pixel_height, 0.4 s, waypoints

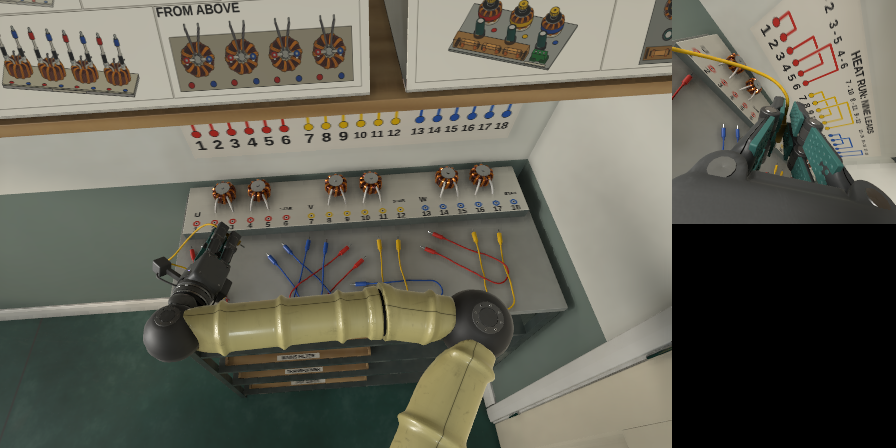R -242 684 415, 11 32 94, 71 -68 15, 10. Base. Camera 965, -2 84 54, 100 3 0

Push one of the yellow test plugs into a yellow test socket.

R249231247513532534496
